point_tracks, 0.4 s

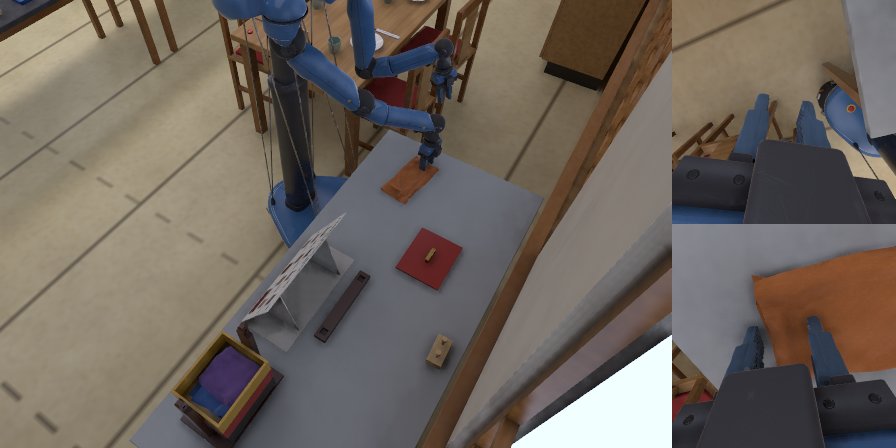R 382 -254 2038, -1 59 81, -67 60 -45, 46. L 457 -534 2036, 18 66 73, -89 43 -17, 30. Base. Camera 1531, 0 -58 -82
0: (430.2, 142.1, 1.941)
1: (429.9, 158.6, 2.053)
2: (420.8, 167.0, 2.023)
10: (443.0, 71.2, 1.948)
11: (438.3, 98.7, 2.032)
12: (448.5, 94.2, 2.040)
base: (0.000, 0.000, 0.000)

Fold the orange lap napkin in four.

0: (429.5, 143.1, 1.941)
1: (428.7, 160.1, 2.051)
2: (420.8, 167.4, 2.026)
10: (443.1, 71.3, 1.948)
11: (438.4, 98.8, 2.032)
12: (448.5, 94.2, 2.040)
